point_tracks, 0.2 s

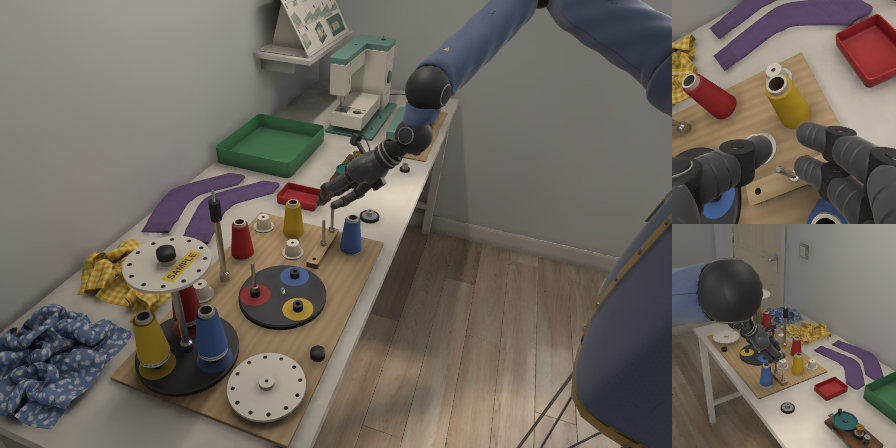R -15 -61 1116, -67 46 59, 61 -12 78, 18, tips 0 -21 177, 15 19 178, -15 20 178. Base. Camera 1503, 4 -81 -58
0: (363.9, 171.1, 1.046)
1: (323.7, 198.1, 1.101)
2: (333.6, 196.9, 1.131)
3: (0.000, -0.021, 0.177)
4: (0.015, 0.019, 0.178)
5: (-0.015, 0.020, 0.178)
base: (0.000, 0.000, 0.000)

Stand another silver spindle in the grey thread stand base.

0: (379.2, 174.0, 1.069)
1: (339.6, 200.0, 1.127)
2: (349.2, 198.8, 1.157)
